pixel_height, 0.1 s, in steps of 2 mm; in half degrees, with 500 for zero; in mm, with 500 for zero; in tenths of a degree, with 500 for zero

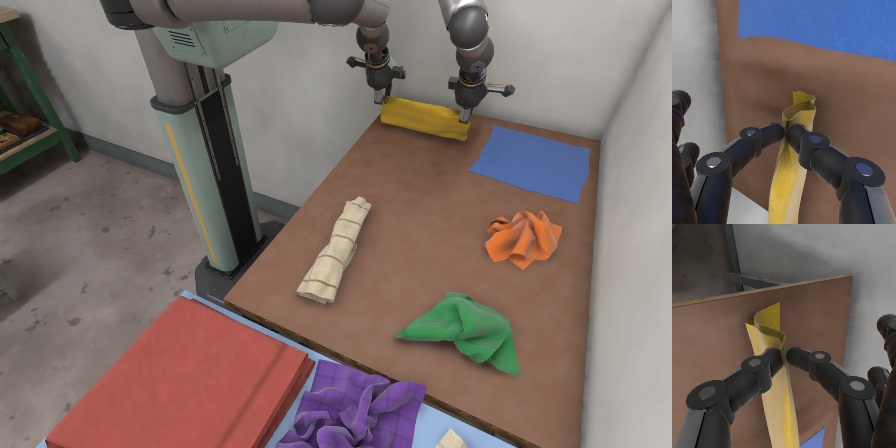R 133 536 1067, 23 87 45, 39 -50 77, 0, tips 0 -9 145, 23 78 145, 0 9 147, -23 77 145. L 342 533 959, 24 85 46, -38 52 -77, 0, tips 0 10 145, 23 -78 145, 0 -7 147, -23 -78 145. Base. Camera 1429, -1 70 71, 100 2 0

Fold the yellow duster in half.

R381105436502500499501t500513494i500500500m500479490r500500500 L464123437502500499501t500487494i500500500m500522489r500499500 B500500500
